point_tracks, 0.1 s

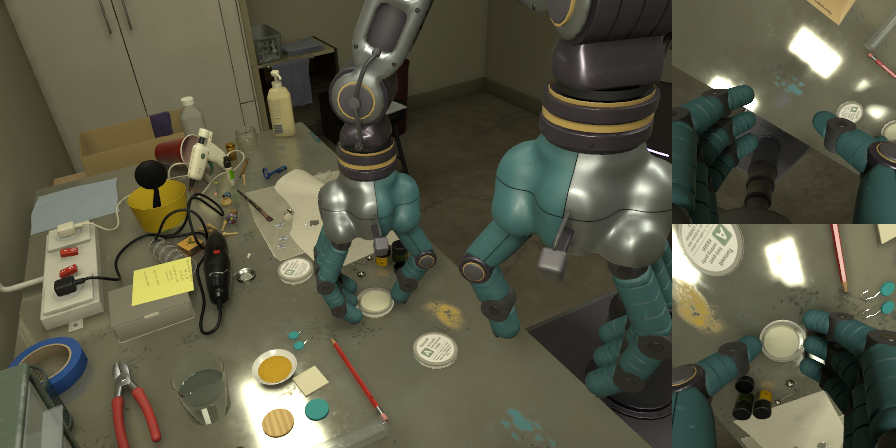R 62 114 875, 7 83 55, -99 11 -4, 55, tips 0 -45 231, 37 36 234, 0 39 235, -37 35 234. L 237 117 563, 11 83 55, -85 -21 49, 76, tips 0 54 232, 37 -50 235, 0 -51 235, -37 -50 234. Camera 610, -10 -83 -55
0: (369.4, 232.3, 0.809)
1: (394.3, 288.9, 0.876)
2: (349.7, 294.1, 0.874)
3: (0.000, -0.045, 0.231)
4: (0.037, 0.036, 0.234)
5: (0.000, 0.039, 0.235)
6: (-0.037, 0.035, 0.234)
10: (571.8, 241.7, 0.497)
11: (510.7, 318.6, 0.586)
12: (604.9, 346.9, 0.540)
13: (0.000, 0.054, 0.232)
14: (0.037, -0.050, 0.235)
15: (0.000, -0.051, 0.235)
16: (-0.037, -0.050, 0.234)

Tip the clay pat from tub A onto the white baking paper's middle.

0: (369.9, 234.8, 0.812)
1: (388.4, 292.2, 0.879)
2: (352.9, 295.6, 0.876)
3: (0.000, -0.038, 0.230)
4: (0.037, 0.034, 0.234)
5: (0.000, 0.036, 0.234)
6: (-0.037, 0.033, 0.234)
10: (571.6, 242.0, 0.497)
11: (510.5, 318.9, 0.586)
12: (604.9, 347.1, 0.540)
13: (0.000, 0.053, 0.232)
15: (0.000, -0.050, 0.235)
